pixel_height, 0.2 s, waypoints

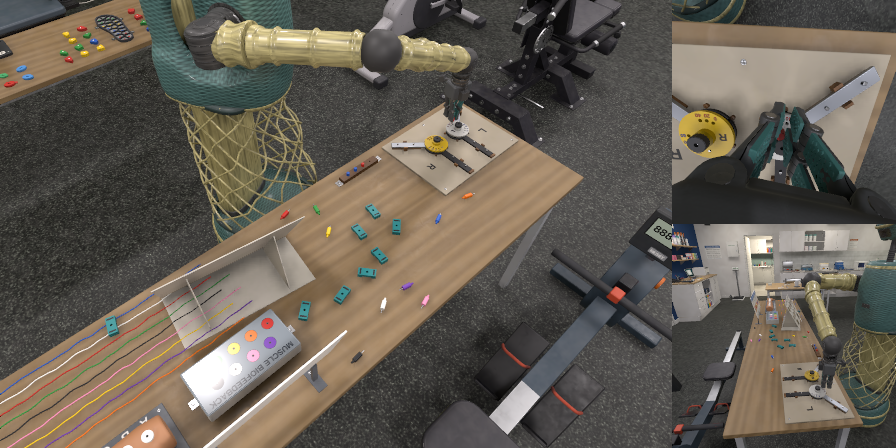R 449 1154 1427, 0 100 0, 89 0 45, 10. Base. Camera 1232, 0 79 61, 100 0 0

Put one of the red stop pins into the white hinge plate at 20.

R449116064500500500490 B500500500
